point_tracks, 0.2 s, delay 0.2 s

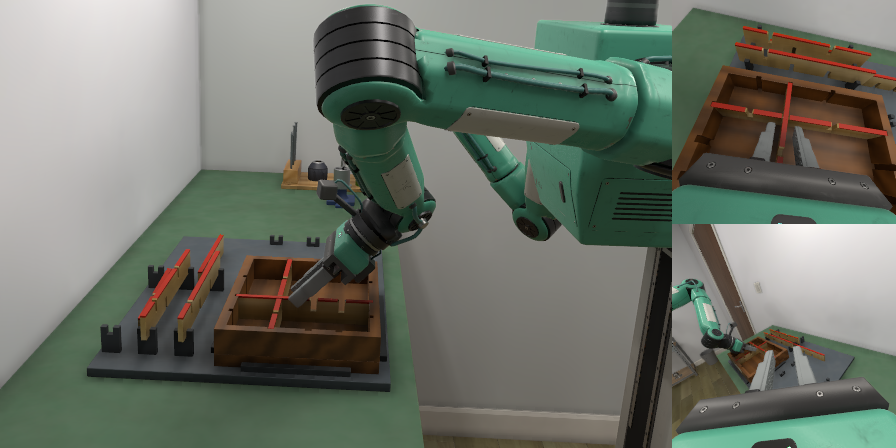R 77 -240 1505, -68 32 -66, -73 -18 66, 27. L -54 102 1133, -72 65 23, 4 -29 96, 27. Base. Camera 510, 4 -96 -29
0: (411.3, 88.7, 1.585)
1: (383.4, 102.3, 1.490)
2: (365.1, 100.5, 1.521)
10: (357.6, 239.3, 1.106)
11: (300.1, 285.9, 1.156)
12: (297.5, 297.9, 1.111)
base: (0.000, 0.000, 0.000)

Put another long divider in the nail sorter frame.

0: (378.5, 100.3, 1.526)
1: (355.1, 122.4, 1.430)
2: (334.6, 120.1, 1.457)
10: (360.5, 196.4, 1.087)
11: (302.0, 245.6, 1.137)
12: (299.3, 256.1, 1.092)
